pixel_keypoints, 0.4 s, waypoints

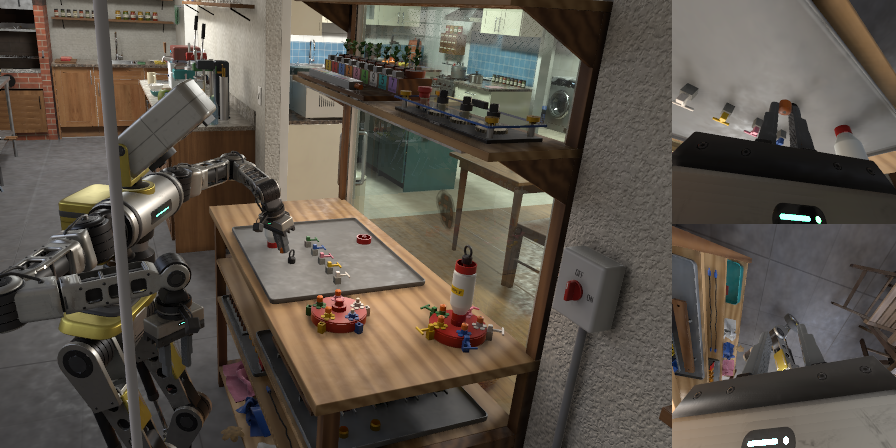R -324 287 1181, -5 94 35, -62 24 -74, 37. L -167 74 1831, 16 82 54, -72 -28 64, 16. Base. Camera 796, 5 -94 -35

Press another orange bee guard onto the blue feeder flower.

R338631500352700500330717500 L460502433467551433472555435 B500500500
